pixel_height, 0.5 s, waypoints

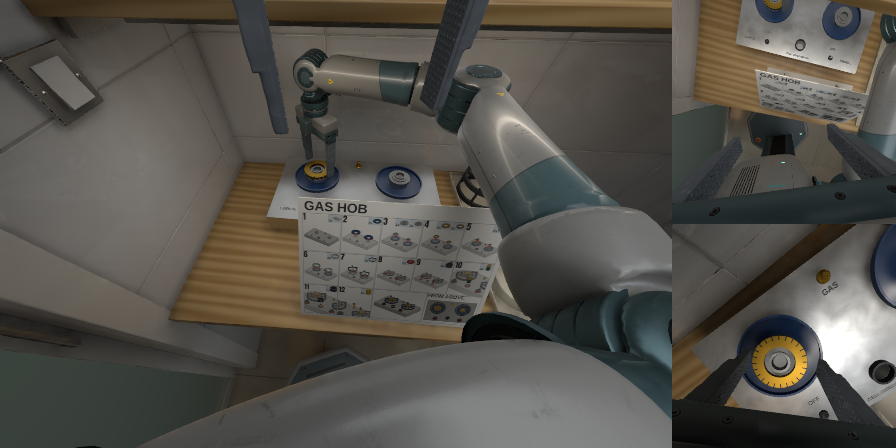R -52 459 582, 0 100 0, 65 0 -76, 98. L 21 89 195, 1 100 0, 96 -1 27, 128. Base. Camera 584, 0 80 60, 100 0 0

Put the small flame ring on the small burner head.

R383162146500500500486 L361100495500500500500 B500500500
